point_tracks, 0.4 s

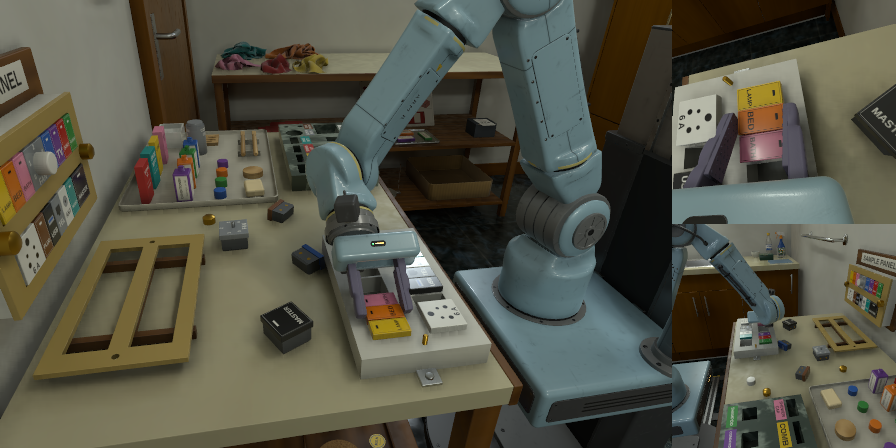R 34 97 533, 14 88 -46, -99 7 -16, 44. Camera 388, 2 -87 -48
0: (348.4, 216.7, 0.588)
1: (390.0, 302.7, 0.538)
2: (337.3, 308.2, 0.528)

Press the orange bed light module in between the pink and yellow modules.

0: (349.9, 217.6, 0.588)
1: (394.5, 304.2, 0.540)
2: (333.7, 309.9, 0.528)
